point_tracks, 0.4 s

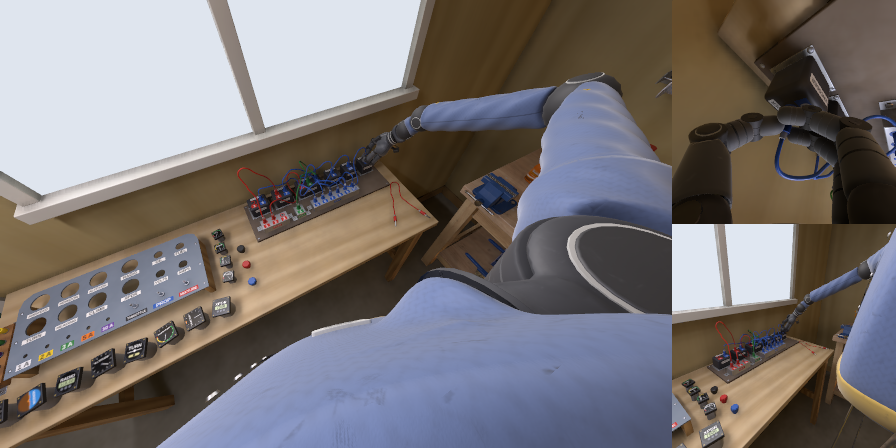R 152 -351 1148, -52 15 84, -23 93 -30, 0, tips 0 -11 158, 15 2 154, -15 15 162. Base. Head -24 57. Camera 869, 0 -55 -84
0: (380.8, 144.1, 1.047)
1: (365.0, 152.9, 1.151)
2: (364.2, 156.1, 1.145)
3: (0.000, -0.011, 0.158)
4: (0.015, 0.002, 0.154)
5: (-0.015, 0.015, 0.162)
base: (0.000, 0.000, 0.000)
head: (-0.411, 0.988)

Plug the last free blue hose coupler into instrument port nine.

0: (378.0, 143.8, 1.054)
1: (365.1, 155.5, 1.162)
2: (364.5, 158.6, 1.155)
3: (0.000, 0.007, 0.145)
4: (0.015, -0.002, 0.152)
5: (-0.015, -0.008, 0.149)
head: (-0.409, 0.987)
